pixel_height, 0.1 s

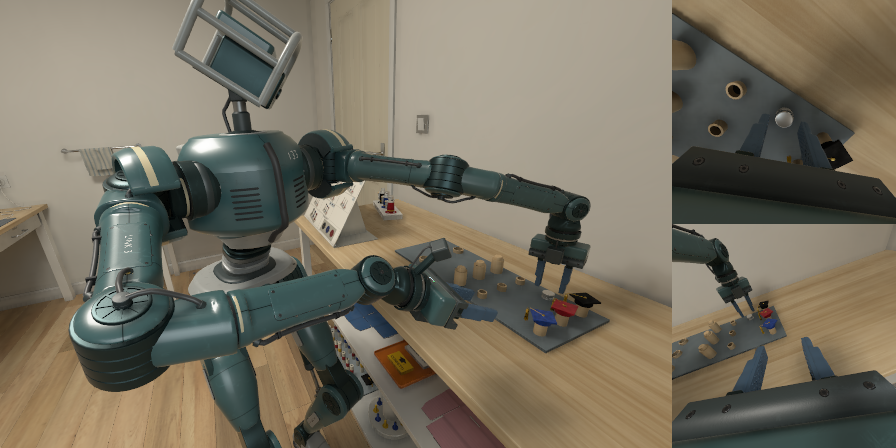R 227 318 440, 90 39 20, 21 2 -98, 49. L 529 436 672, 0 100 0, 68 0 -73, 41. Base. Camera 484, -2 34 94, 100 5 0

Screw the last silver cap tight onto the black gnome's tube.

L549283048500500500500 B500500500
